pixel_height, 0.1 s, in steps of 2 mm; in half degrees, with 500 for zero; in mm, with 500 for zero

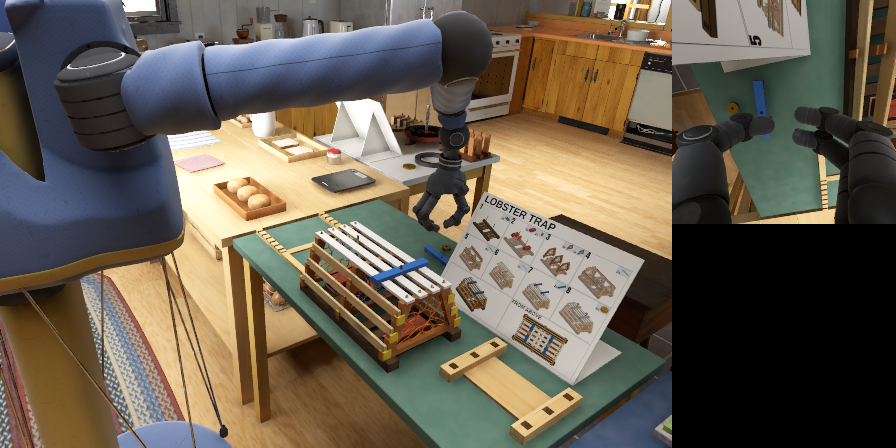R 297 650 1270, -4 100 -1, -94 -4 -34, 22, tips 0 -23 159, 15 21 160, -15 21 160. Camera 1575, 1 45 89, 100 -1 0

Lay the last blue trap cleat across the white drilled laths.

R441238437501490498501t500500500i500500500m500500500
